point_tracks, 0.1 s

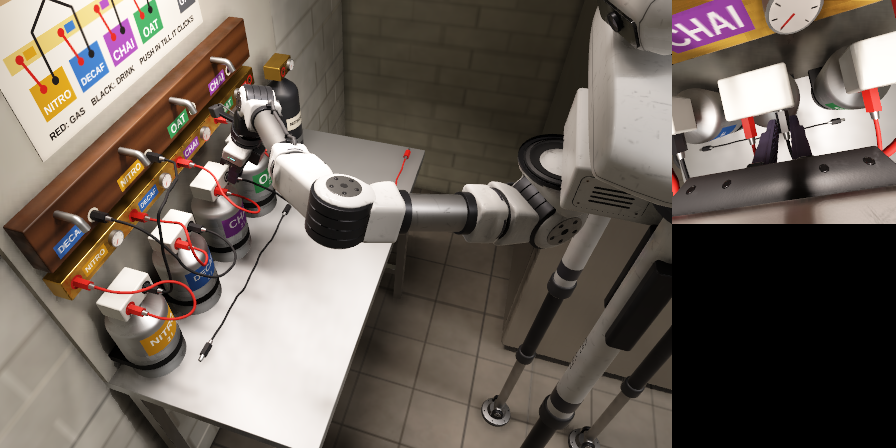R -230 -113 1150, -34 55 76, 34 -68 65, 17. Base. Camera 987, -4 -69 -73
0: (244.7, 137.7, 1.058)
1: (230.4, 178.6, 1.138)
2: (238.0, 168.6, 1.162)
base: (0.000, 0.000, 0.000)

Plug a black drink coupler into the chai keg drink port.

0: (241.7, 137.8, 1.060)
1: (228.5, 175.8, 1.145)
2: (232.7, 170.4, 1.158)
